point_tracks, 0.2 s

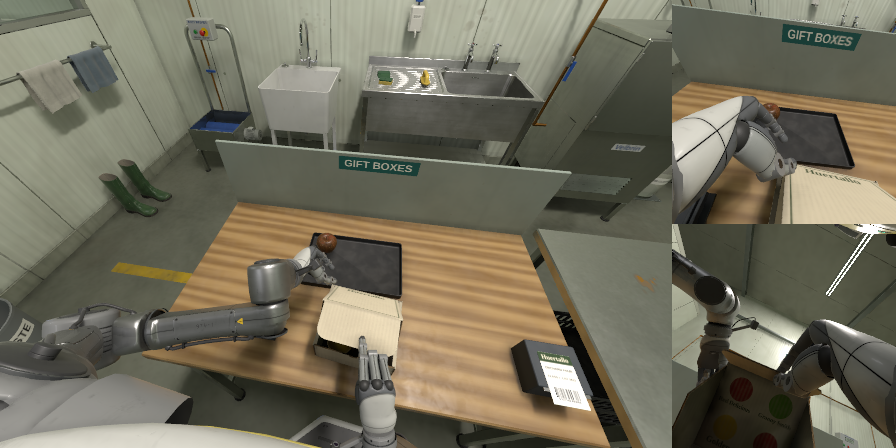R 58 253 543, -5 -71 70, 1 -71 -71, 0, tips 17 40 134, 18 54 135, 7 48 68, -11 47 60. L -12 133 700, 62 51 60, 18 65 -74, 16, tips 15 -28 134, 17 -74 136, 6 -47 80, -11 -43 71. Camera 780, 0 -68 -73
0: (371.0, 412.7, 0.458)
1: (362.0, 344.7, 0.550)
2: (362.8, 341.1, 0.536)
3: (0.017, 0.040, 0.134)
4: (0.018, 0.054, 0.135)
5: (0.007, 0.048, 0.068)
6: (-0.011, 0.047, 0.060)
10: (299.7, 252.6, 0.628)
11: (331.6, 277.4, 0.687)
12: (329.3, 266.9, 0.713)
13: (0.015, -0.028, 0.134)
14: (0.017, -0.074, 0.136)
15: (0.006, -0.047, 0.080)
16: (-0.011, -0.043, 0.071)

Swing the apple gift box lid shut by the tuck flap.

0: (368.6, 416.7, 0.463)
1: (361.1, 348.6, 0.555)
2: (361.9, 345.1, 0.541)
3: (0.019, 0.062, 0.125)
4: (0.022, 0.035, 0.126)
6: (-0.011, 0.046, 0.061)
10: (309.5, 249.1, 0.639)
11: (338.0, 277.9, 0.692)
12: (336.6, 267.9, 0.720)
14: (0.016, -0.073, 0.136)
15: (0.006, -0.047, 0.081)
